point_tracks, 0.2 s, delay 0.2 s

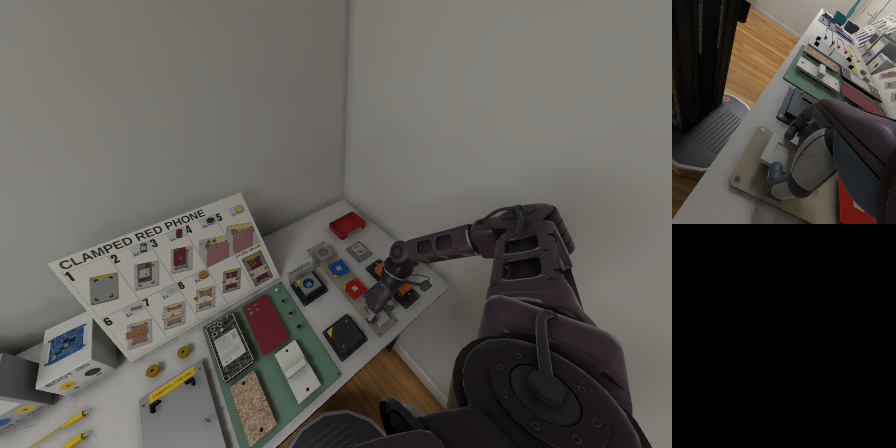R 127 266 636, 12 82 56, -84 38 -39, 19, tips 14 16 91, 14 60 92, 6 37 55, -8 34 50, -18 33 45. Base. Head -28 44. Camera 658, 0 -71 -70
0: (379.3, 288.9, 0.569)
1: (384.8, 313.1, 0.643)
2: (374.3, 320.6, 0.628)
3: (0.014, 0.016, 0.091)
4: (0.014, 0.060, 0.092)
5: (0.006, 0.037, 0.055)
6: (-0.008, 0.034, 0.050)
7: (-0.018, 0.033, 0.045)
base: (0.000, 0.000, 0.000)
head: (-0.492, 0.773)

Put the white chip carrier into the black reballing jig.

0: (356.0, 295.4, 0.538)
1: (362.7, 321.2, 0.610)
2: (355.6, 326.5, 0.600)
3: (0.014, 0.019, 0.090)
4: (0.015, 0.054, 0.091)
5: (0.006, 0.038, 0.053)
6: (-0.008, 0.035, 0.048)
7: (-0.018, 0.034, 0.044)
